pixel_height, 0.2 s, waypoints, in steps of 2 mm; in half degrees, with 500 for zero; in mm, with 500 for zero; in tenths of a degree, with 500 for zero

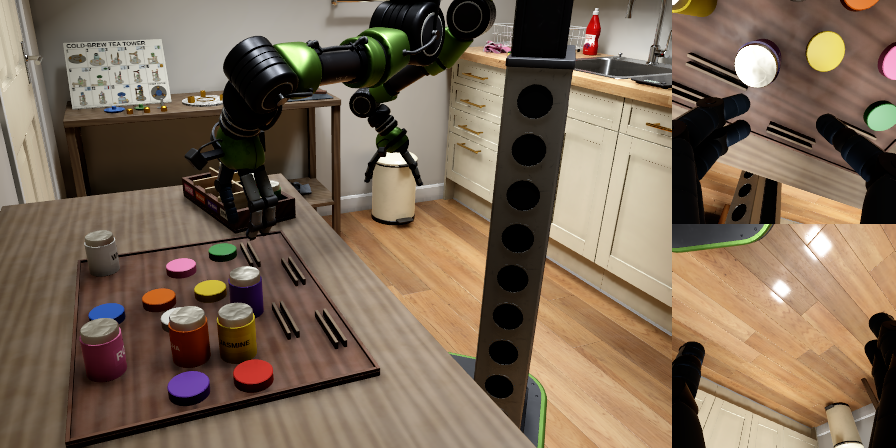R 160 538 1592, 7 99 14, -93 2 36, 126, tips 0 -75 146, 12 74 147, -12 74 147. L -139 347 829, 2 100 -1, -65 2 76, 52, tips 0 35 145, 12 -35 146, -12 -34 146. Base. Camera 1308, 0 39 92, 100 0 0

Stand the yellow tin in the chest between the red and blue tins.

R392177385i500500500m500500500 L237245479499493500501t500500500i500500500m500500500 B500500500
